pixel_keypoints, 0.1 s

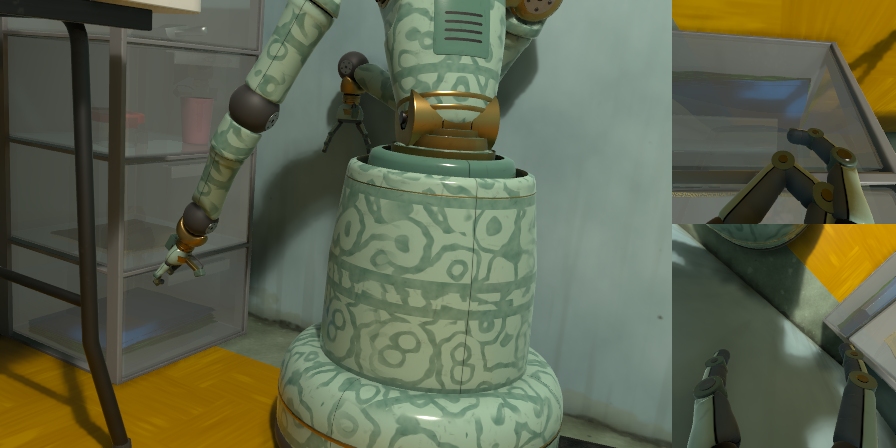R 24 -160 1521, -7 98 21, -98 -3 -22, 83, tips 0 -50 96, 0 49 97. L -344 117 1412, -51 75 42, -53 11 -84, 0, tips 0 8 88, 0 9 33. Camera 627, 8 -97 -21

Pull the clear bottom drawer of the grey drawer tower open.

R515304500533390500487386500 L354518508325585508332583508t500497500i500488486
